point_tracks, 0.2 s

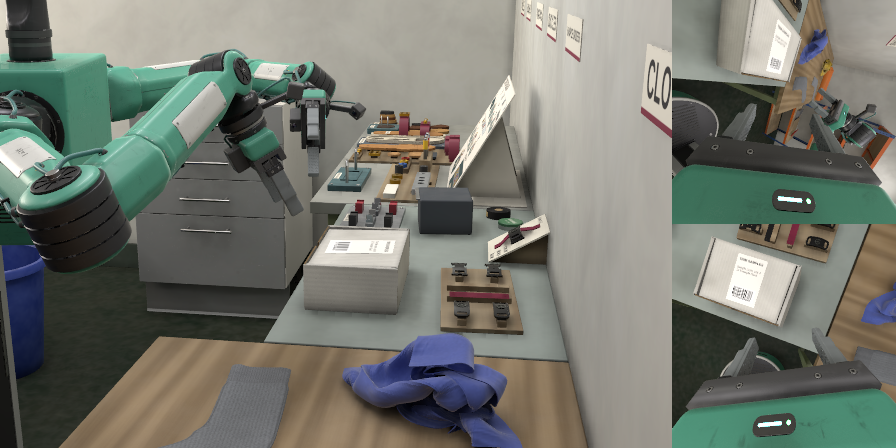R -78 -37 1322, 43 82 39, 35 25 -90, 80. L -42 -132 1601, 2 72 -69, 1 -70 -72, 80. Base. Camera 513, 0 -96 -27
0: (247.6, 131.4, 1.275)
1: (275.0, 191.5, 1.368)
2: (294.4, 206.2, 1.277)
10: (312.2, 110.9, 1.684)
11: (312.1, 130.7, 1.565)
12: (312.4, 171.6, 1.637)
base: (0.000, 0.000, 0.000)

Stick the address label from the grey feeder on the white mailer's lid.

0: (239.0, 129.6, 1.256)
1: (267.9, 190.1, 1.349)
2: (287.3, 205.0, 1.258)
10: (312.5, 111.3, 1.685)
11: (312.3, 131.1, 1.565)
12: (312.6, 171.9, 1.637)
